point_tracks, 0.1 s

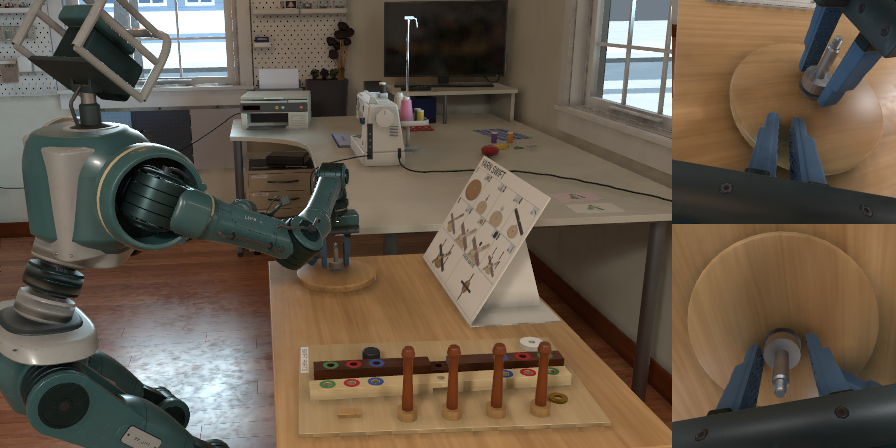R -2 89 1724, 3 96 28, -98 7 -16, 41. L -59 84 1774, 83 55 -11, -30 27 -91, 12. Base. Camera 625, -1 -96 -29
0: (332.9, 212.0, 1.691)
1: (346.9, 259.5, 1.729)
2: (321.5, 261.6, 1.719)
10: (271.0, 230.4, 1.788)
11: (308.9, 259.4, 1.760)
12: (313.2, 255.4, 1.789)
base: (0.000, 0.000, 0.000)

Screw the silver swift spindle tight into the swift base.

0: (333.1, 212.0, 1.691)
1: (347.9, 258.9, 1.733)
2: (321.1, 262.2, 1.715)
10: (271.1, 231.8, 1.789)
11: (308.7, 261.4, 1.761)
12: (313.0, 257.3, 1.790)
